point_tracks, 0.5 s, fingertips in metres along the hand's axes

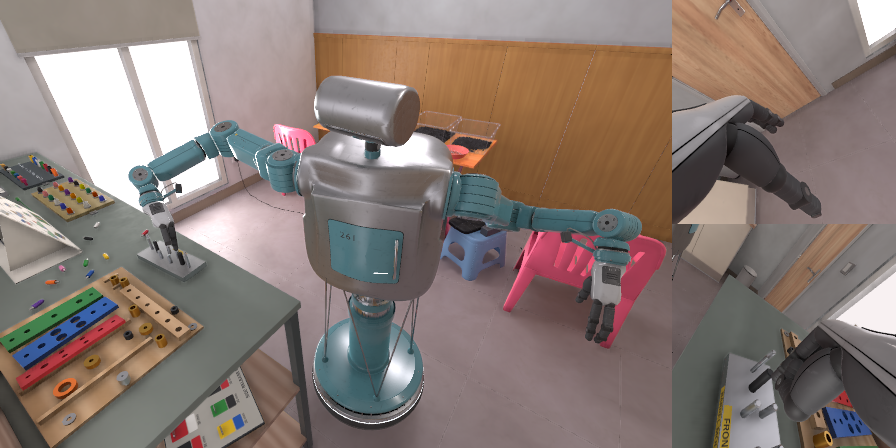R -479 67 985, 15 92 36, 51 24 -82, 0, tips 21 44 80, 17 50 125, 6 44 74. L 589 218 782, 1 83 56, 33 -53 78, 96, tips 15 12 123, 21 -106 124, 4 -106 125. Base. Camera 676, -1 -83 -56
0: (159.6, 207.6, 0.942)
1: (173.1, 244.5, 0.993)
2: (173.8, 246.5, 0.977)
3 thumb: (0.021, 0.044, 0.080)
4 index: (0.017, 0.050, 0.125)
5 middle: (0.006, 0.044, 0.074)
10: (607.7, 278.0, 0.715)
11: (579.0, 298.2, 0.827)
12: (592.0, 335.2, 0.736)
13 thumb: (0.015, 0.012, 0.123)
14 index: (0.021, -0.106, 0.124)
15 middle: (0.004, -0.106, 0.125)
base: (0.000, 0.000, 0.000)

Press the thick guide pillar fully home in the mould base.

0: (151.4, 205.0, 0.986)
1: (164.6, 240.3, 1.038)
2: (165.2, 242.2, 1.021)
3 thumb: (0.021, 0.044, 0.081)
4 index: (0.017, 0.048, 0.124)
10: (607.6, 278.1, 0.715)
11: (578.9, 298.2, 0.827)
12: (591.9, 335.2, 0.736)
